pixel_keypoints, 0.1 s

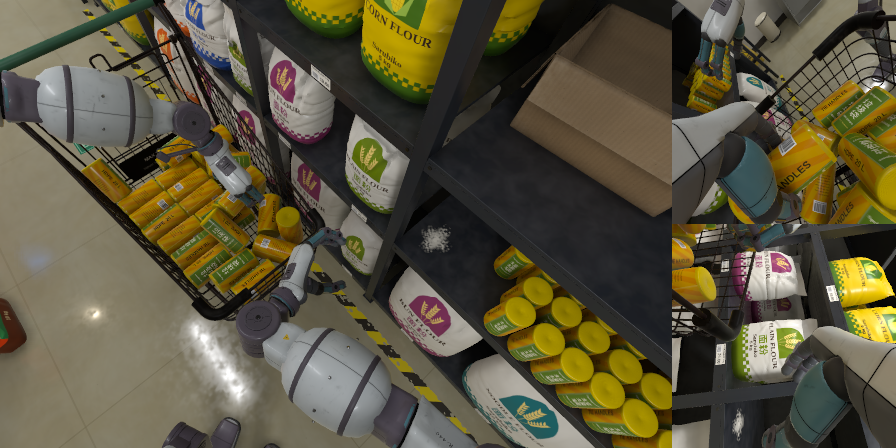R 2 93 826, 76 3 65, -9 -98 15, 80, tips 21 7 153, 30 108 155, 5 108 155. L -258 -92 972, 3 20 98, -71 -68 17, 51, tips 21 -19 153, 30 -92 154, 5 -88 155. Base. Camera 1675, 2 -46 -89

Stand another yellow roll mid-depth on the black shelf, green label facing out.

R431546469478569478474509469t500500500i500500500m500500500 L379398472388426471404441469t498479496i500504499m501514495 B500500500
